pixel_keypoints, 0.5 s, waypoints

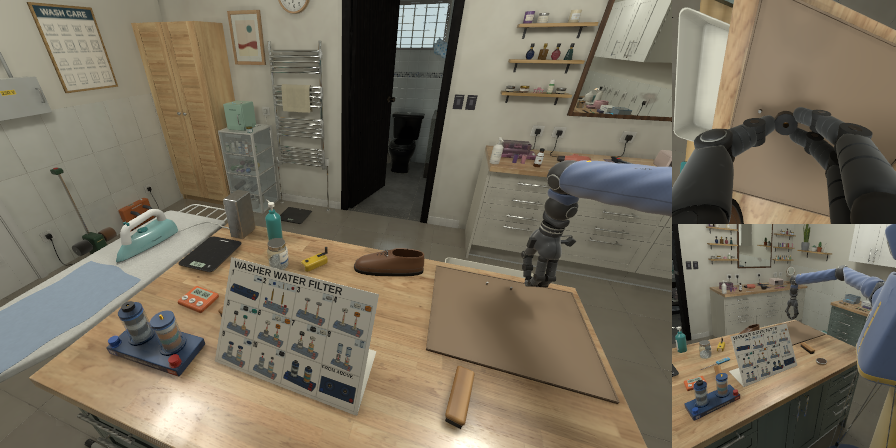R 641 175 1004, 1 85 53, -5 53 -85, 19, tips 0 -22 176, 15 21 178, -15 19 178. Base. Camera 780, -1 -86 -51

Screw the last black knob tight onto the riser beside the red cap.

R660516437647560434652567446t500510497i500492497m500491497 B500500500
